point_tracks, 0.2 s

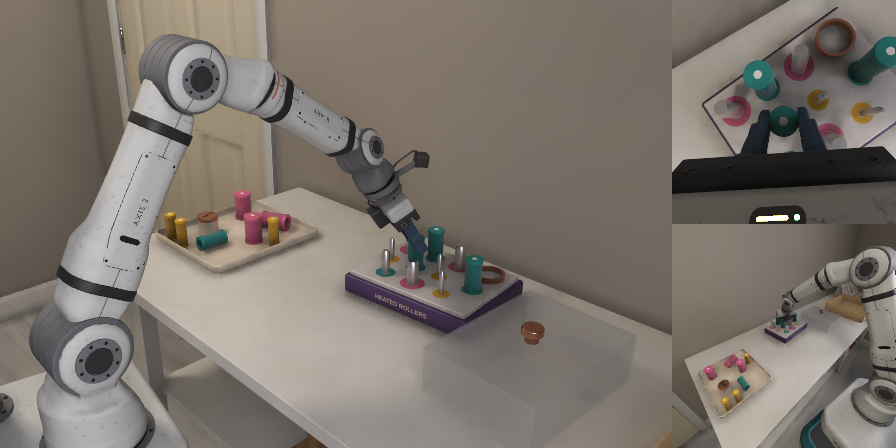R 152 35 1355, 50 72 48, 29 38 -88, 31. Camera 676, -1 -92 -40
0: (385.9, 194.2, 1.298)
1: (410.4, 236.1, 1.377)
2: (420.7, 247.0, 1.333)

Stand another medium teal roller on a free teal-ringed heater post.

0: (385.9, 195.3, 1.299)
1: (408.9, 235.6, 1.385)
2: (422.3, 249.8, 1.327)
